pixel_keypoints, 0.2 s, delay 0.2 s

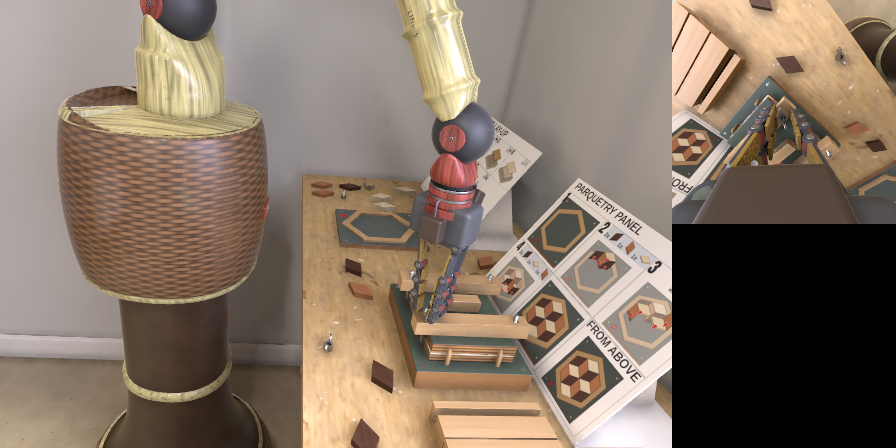R 148 125 777, -8 90 44, -75 -34 56, 23. Base. Camera 556, 10 -90 -43

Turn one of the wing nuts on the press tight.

R589493500581598507571591490 B500500500
